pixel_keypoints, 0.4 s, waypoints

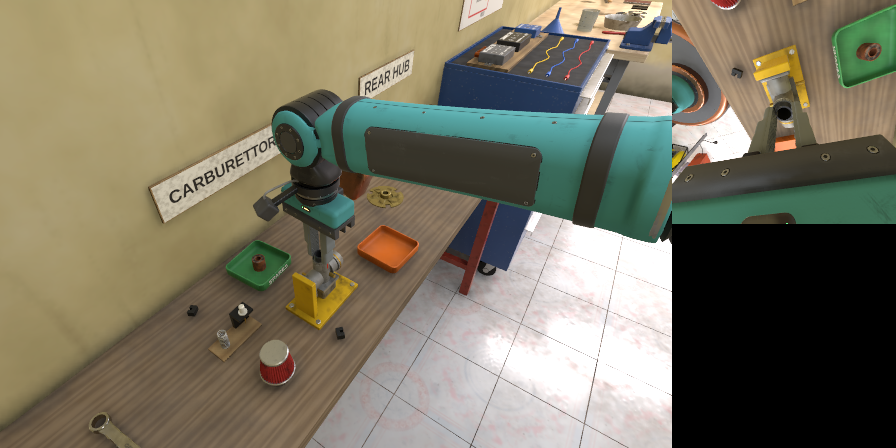R -27 47 631, 2 76 64, -76 -41 51, 21. Camera 563, -1 -77 -64

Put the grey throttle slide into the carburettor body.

R480454501494550497473530505
